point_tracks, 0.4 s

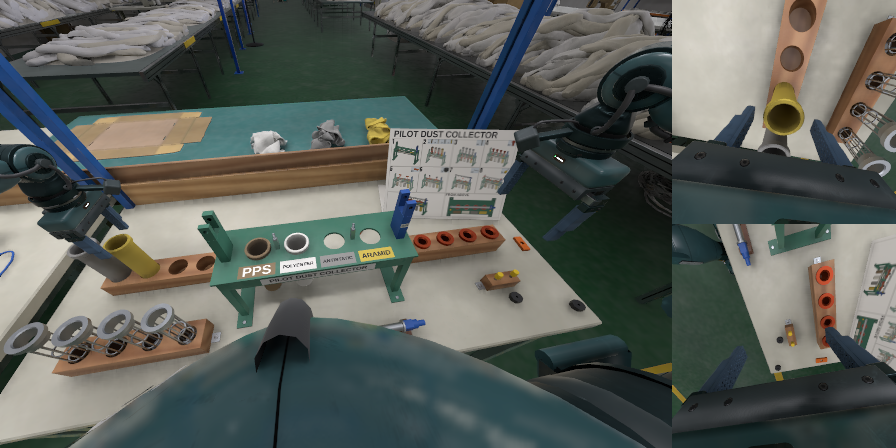R 351 -27 411, 0 67 74, -16 -73 66, 110. L -533 36 534, 0 66 75, 16 74 -66, 78. Base. Head -10 48. Camera 617, 0 -67 -75
0: (579.8, 148.0, 0.322)
1: (555.5, 235.4, 0.368)
2: (503.2, 186.1, 0.454)
10: (66.4, 201.1, 0.445)
11: (100.8, 255.3, 0.502)
12: (121.0, 223.0, 0.567)
base: (0.000, 0.000, 0.000)
head: (-0.167, 0.842)

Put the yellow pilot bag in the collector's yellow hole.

0: (579.9, 148.0, 0.322)
1: (555.6, 235.4, 0.368)
2: (503.3, 186.1, 0.454)
10: (70.0, 203.8, 0.451)
11: (103.7, 257.1, 0.508)
12: (123.3, 224.8, 0.573)
